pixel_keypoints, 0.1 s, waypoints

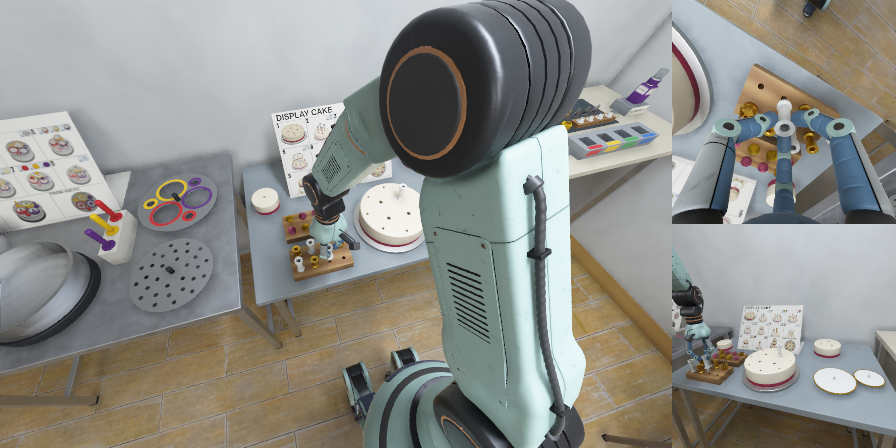R -20 66 715, 0 57 82, -96 22 -15, 19, tips 0 -16 146, 15 9 146, -16 9 146. Base. Camera 746, 0 -57 -82

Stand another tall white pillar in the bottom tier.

R494489480499525481490528484t500508497i492495496m509495495 B500500500
